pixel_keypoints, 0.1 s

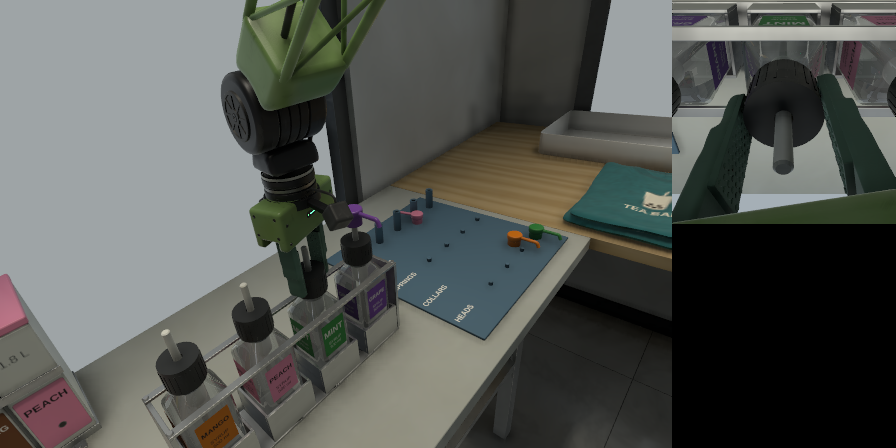R -36 80 549, 13 86 48, -50 48 -72, 45. Base. Camera 500, -13 -86 -49

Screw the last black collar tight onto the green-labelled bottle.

R458470500493562502453607497 B500500500
